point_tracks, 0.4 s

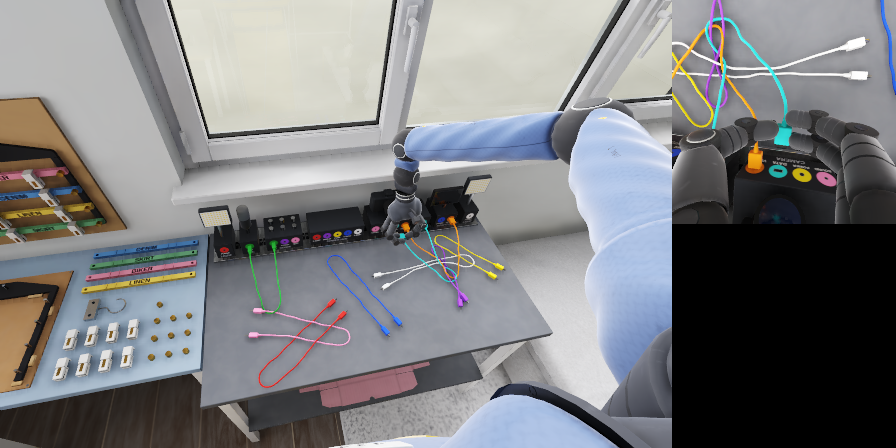R 236 53 1146, 10 77 64, -96 23 -13, 9, tips 0 -18 158, 15 11 161, -15 17 160. Base. Head -16 49. Camera 960, 3 -66 -75
0: (403.7, 211.2, 1.069)
1: (406.4, 237.2, 1.148)
2: (398.5, 239.2, 1.144)
3: (0.000, -0.018, 0.158)
4: (0.015, 0.011, 0.161)
5: (-0.015, 0.017, 0.160)
base: (0.000, 0.000, 0.000)
head: (-0.284, 0.851)

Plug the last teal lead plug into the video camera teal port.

0: (400.9, 209.4, 1.092)
1: (402.5, 235.4, 1.170)
2: (397.2, 236.7, 1.167)
3: (0.000, 0.002, 0.145)
4: (0.015, -0.006, 0.149)
5: (-0.015, -0.001, 0.150)
